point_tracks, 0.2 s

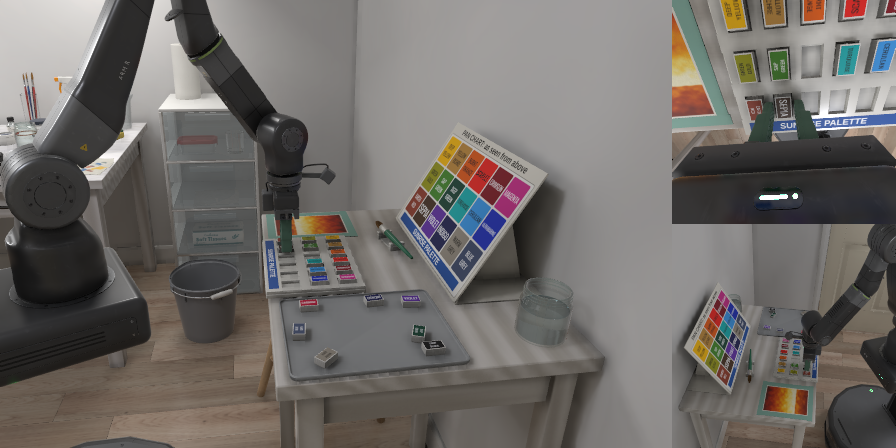R -103 38 1096, -1 92 39, 16 39 -91, 25. Base. Camera 1292, 2 -92 -39
0: (283.7, 186.3, 1.049)
1: (284.2, 236.9, 1.116)
2: (285.9, 246.1, 1.075)
base: (0.000, 0.000, 0.000)

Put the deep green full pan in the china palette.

0: (288.8, 178.7, 1.028)
1: (288.0, 230.5, 1.096)
2: (291.9, 240.1, 1.053)
